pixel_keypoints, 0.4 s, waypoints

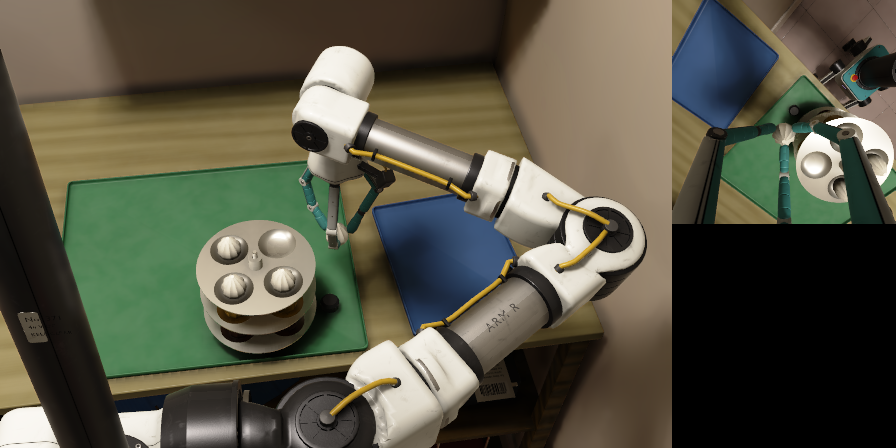R 3 11 1290, 0 64 77, -93 28 -24, 30, tips 0 -21 199, 18 10 199, -19 12 199. Base. Camera 1164, 1 -65 -76

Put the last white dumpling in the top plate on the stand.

R439432499453506498433518499t500504499i495495498m503497499 B500500500
